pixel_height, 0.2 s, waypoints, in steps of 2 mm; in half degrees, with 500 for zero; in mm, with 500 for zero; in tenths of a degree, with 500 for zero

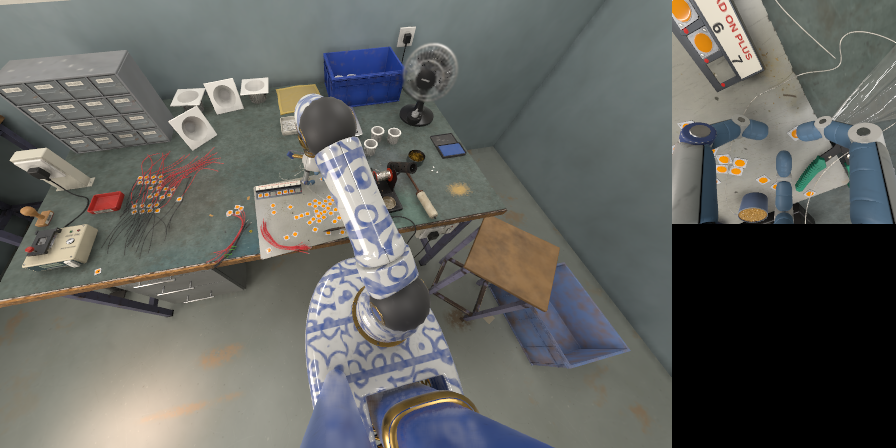R -71 695 596, 5 100 5, 69 -7 72, 34, tips 0 -27 133, 21 12 133, -20 12 133. Base. Camera 1480, 0 87 49, 100 0 0

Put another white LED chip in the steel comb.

R324178388495530506493t500505500i497498499m503498499 B500500500
